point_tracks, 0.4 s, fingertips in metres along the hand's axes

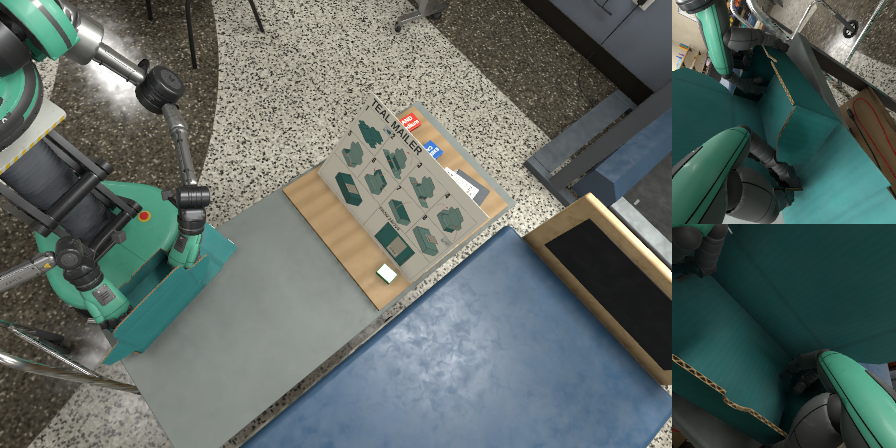R -527 220 1051, -29 52 80, 75 65 -15, 72, tips 15 2 125, 24 92 126, -3 86 125, -10 40 66, -21 39 60. L -364 119 1122, 20 57 80, 57 -73 38, 0, tips 10 -38 124, 24 -45 124, 8 -55 126, -10 -43 55, -22 -42 50. Base. Camera 1141, 12 -37 -92
0: (112.5, 294.1, 0.955)
1: (106.1, 300.6, 1.058)
2: (131.5, 326.2, 1.044)
3 thumb: (0.015, 0.002, 0.125)
4 index: (0.024, 0.092, 0.126)
5 middle: (-0.003, 0.086, 0.125)
6 ring: (-0.010, 0.040, 0.066)
7 little: (-0.021, 0.039, 0.060)
10: (172.0, 244.1, 1.027)
11: (197.9, 265.6, 1.126)
12: (192.6, 271.5, 1.118)
13 thumb: (0.010, -0.038, 0.124)
14 index: (0.024, -0.045, 0.124)
15 middle: (0.008, -0.055, 0.126)
16 ring: (-0.010, -0.043, 0.055)
17 little: (-0.022, -0.042, 0.050)
base: (0.000, 0.000, 0.000)

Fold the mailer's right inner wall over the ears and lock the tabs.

0: (112.5, 298.8, 0.964)
1: (105.5, 302.7, 1.068)
2: (131.2, 329.5, 1.055)
3 thumb: (0.015, 0.001, 0.125)
4 index: (0.024, 0.091, 0.126)
5 middle: (0.005, 0.090, 0.126)
6 ring: (-0.011, 0.040, 0.066)
10: (174.9, 245.2, 1.036)
11: (200.1, 265.2, 1.138)
12: (194.9, 271.3, 1.130)
13 thumb: (0.017, -0.063, 0.113)
14 index: (0.020, -0.037, 0.120)
15 middle: (0.005, -0.042, 0.119)
16 ring: (-0.010, -0.043, 0.056)
17 little: (-0.021, -0.042, 0.051)
